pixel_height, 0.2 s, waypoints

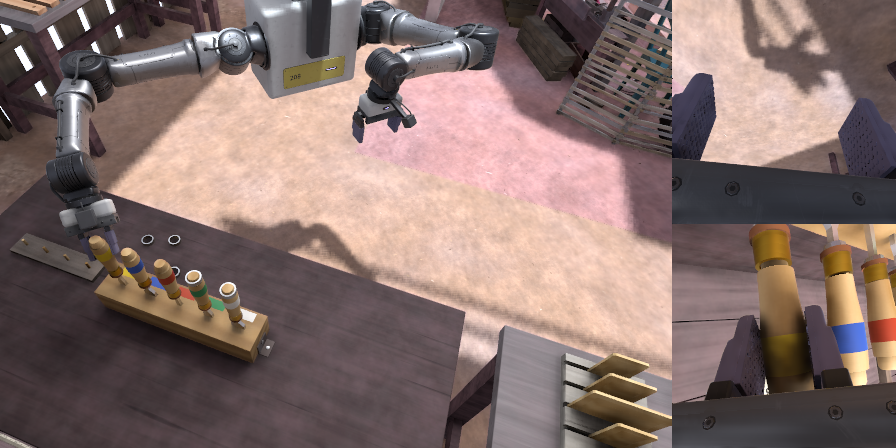R -450 780 510, 31 70 -65, 90 -1 43, 32. L 145 706 862, 0 100 0, -89 0 -45, 94. Base. Camera 983, 5 79 61, 100 -6 0

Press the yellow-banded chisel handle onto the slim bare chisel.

R104253193500500500469 L375129277 B500500500
